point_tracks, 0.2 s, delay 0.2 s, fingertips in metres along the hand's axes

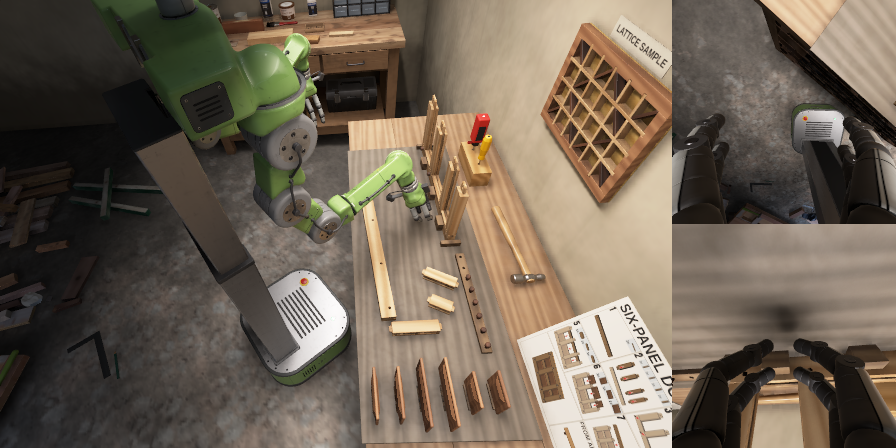R 310 -38 1178, 49 56 67, 6 -79 61, 21, tips 19 -19 146, 18 19 147, -18 18 146, -18 -19 147. L -109 -434 1319, 7 61 79, 59 61 -53, 126, tips 18 74 147, 18 -74 147, -18 -74 147, -18 74 147. Base. Camera 989, -8 -62 -78
0: (411.9, 190.9, 1.097)
1: (423.9, 216.9, 1.165)
2: (422.7, 207.8, 1.190)
3 thumb: (0.019, -0.019, 0.146)
4 index: (0.018, 0.019, 0.147)
5 middle: (-0.018, 0.018, 0.146)
6 ring: (-0.018, -0.019, 0.147)
10: (302.7, 83.9, 1.225)
11: (317.8, 120.8, 1.281)
12: (297.4, 104.7, 1.358)
13 thumb: (0.018, 0.074, 0.147)
14 index: (0.018, -0.074, 0.147)
15 middle: (-0.018, -0.074, 0.147)
16 ring: (-0.018, 0.074, 0.147)
base: (0.000, 0.000, 0.000)

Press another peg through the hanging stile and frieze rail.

0: (411.6, 190.4, 1.099)
1: (423.6, 216.5, 1.166)
2: (422.4, 207.4, 1.192)
5 middle: (-0.018, 0.019, 0.147)
6 ring: (-0.018, -0.018, 0.147)
10: (302.5, 83.7, 1.228)
11: (317.6, 120.6, 1.283)
12: (297.2, 104.7, 1.361)
base: (-0.019, -0.023, -0.013)
